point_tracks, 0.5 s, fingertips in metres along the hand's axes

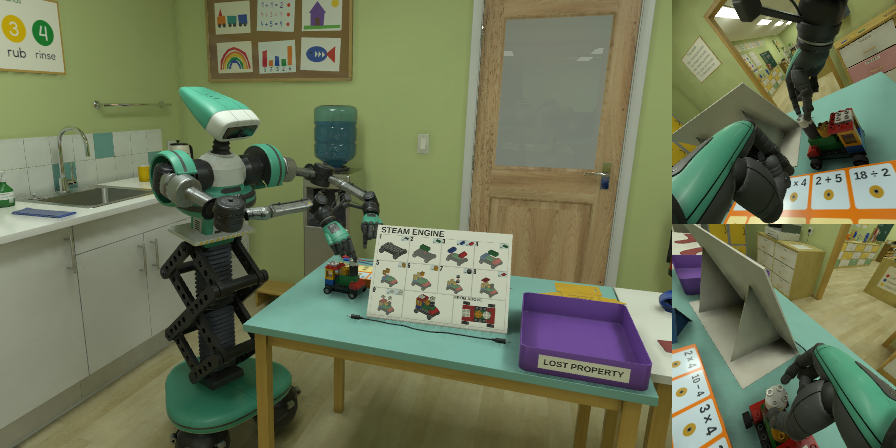R 56 113 1760, 41 85 33, 27 23 -94, 22, tips 15 22 124, 14 72 125, 6 45 64, -10 43 56, -22 42 51. L 110 80 1894, -10 98 -18, -3 18 98, 0, tips 21 -44 80, 17 -47 124, 6 -44 75, -10 -40 66, -22 -38 60. Base. Camera 655, 1 -97 -23
0: (337.1, 226.1, 1.721)
1: (349.5, 254.0, 1.779)
2: (353.2, 257.5, 1.740)
3 thumb: (0.015, 0.022, 0.124)
4 index: (0.014, 0.072, 0.125)
5 middle: (0.006, 0.045, 0.064)
6 ring: (-0.010, 0.043, 0.056)
7 little: (-0.022, 0.042, 0.051)
10: (367.5, 213.0, 1.916)
11: (364.5, 244.9, 1.904)
12: (365.0, 244.1, 1.885)
13 thumb: (0.021, -0.044, 0.080)
14 index: (0.017, -0.047, 0.124)
15 middle: (0.006, -0.044, 0.075)
16 ring: (-0.010, -0.040, 0.066)
17 little: (-0.022, -0.038, 0.060)
base: (0.000, 0.000, 0.000)

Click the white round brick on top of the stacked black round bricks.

0: (313.7, 222.1, 1.654)
1: (326.6, 250.8, 1.717)
2: (330.9, 254.9, 1.672)
3 thumb: (0.015, 0.017, 0.124)
4 index: (0.014, 0.076, 0.125)
5 middle: (0.006, 0.044, 0.073)
6 ring: (-0.010, 0.039, 0.064)
7 little: (-0.021, 0.039, 0.059)
10: (367.5, 213.0, 1.916)
11: (364.4, 244.9, 1.904)
12: (364.9, 244.1, 1.885)
14 index: (0.017, -0.048, 0.124)
15 middle: (0.006, -0.043, 0.075)
16 ring: (-0.010, -0.040, 0.067)
